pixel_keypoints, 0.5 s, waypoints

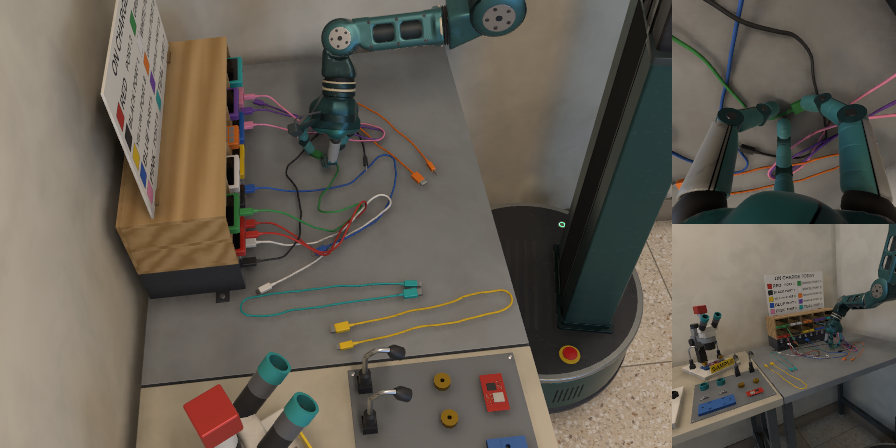R -20 -136 1434, -16 55 82, -11 -83 54, 25, tips 0 -16 153, 27 16 153, -14 8 153. Base. Camera 1058, -6 -62 -78

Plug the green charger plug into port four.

R493324505486403503486373506t500500500i500500500m499500500 B500500500
